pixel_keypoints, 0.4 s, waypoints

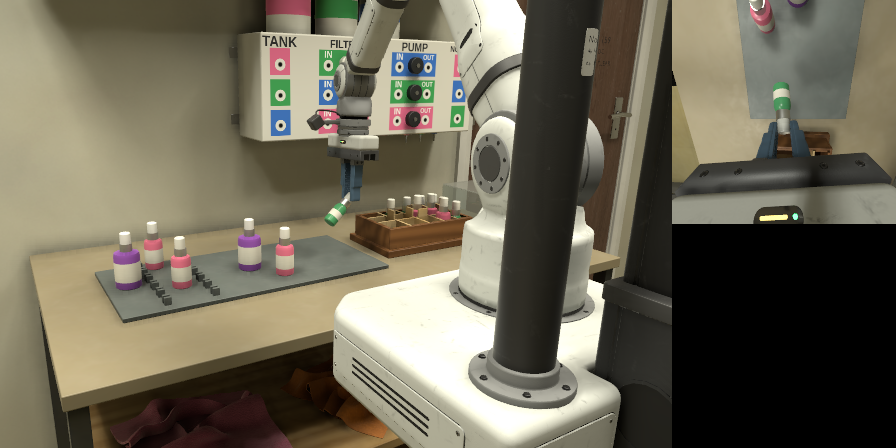R 30 -61 1152, -3 98 20, -59 -18 79, 17. Base. Camera 382, 2 -96 -26

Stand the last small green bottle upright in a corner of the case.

R504356518527431548521429537 B500500500
